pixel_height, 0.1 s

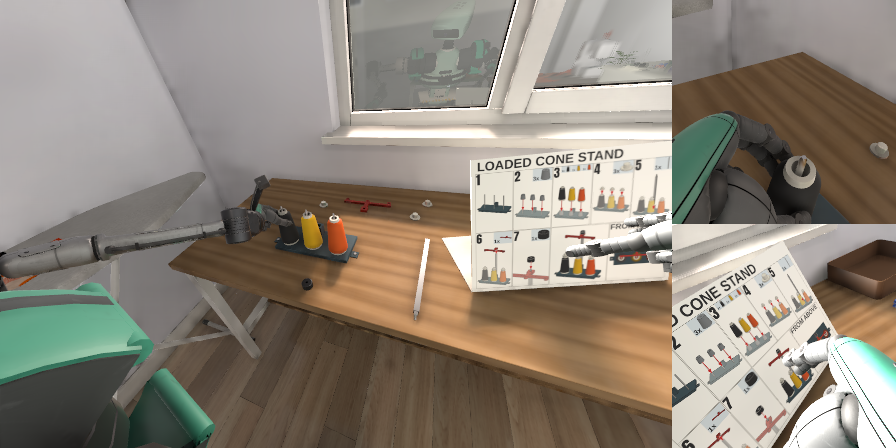R 357 247 233, -22 70 68, 95 -1 31, 96, tips 15 -12 123, 23 106 124, 6 106 125, -10 40 66, -21 39 60. L -202 384 540, 49 71 51, 70 3 -71, 37, tips 16 -20 124, 24 -72 125, 6 -72 125, -10 -43 56, -22 -42 51. Base. Head 33 28. Camera 484, -7 61 79, 99 11 0

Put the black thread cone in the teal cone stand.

R608238239498497500494t500508501i501488501m500492500r499500501l500499500 L282219100500500500486t499494499i499503500m500503500r500500500l501501501
